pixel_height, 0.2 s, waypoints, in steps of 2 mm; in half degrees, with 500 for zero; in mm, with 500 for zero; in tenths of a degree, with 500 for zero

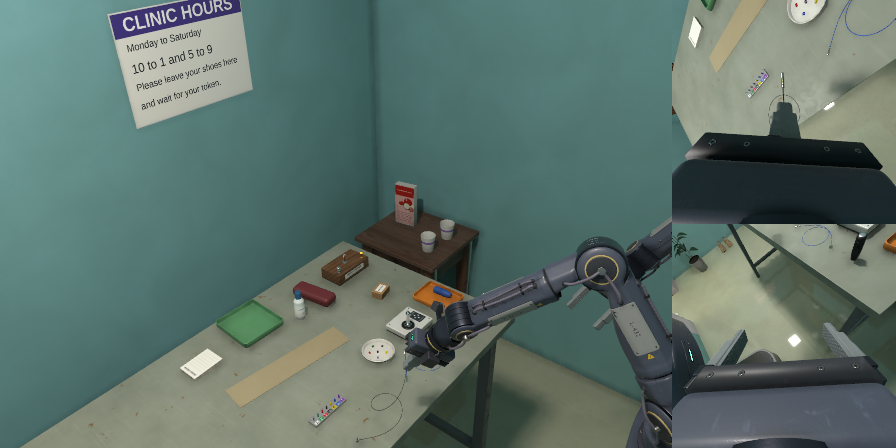R 623 1041 1212, -71 65 -27, -22 16 96, 110. L 115 1015 1026, -50 82 26, 86 52 2, 0. Base. Camera 1994, -3 50 86, 100 7 0

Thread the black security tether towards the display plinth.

R584313477500500500500 L412350517499500500500
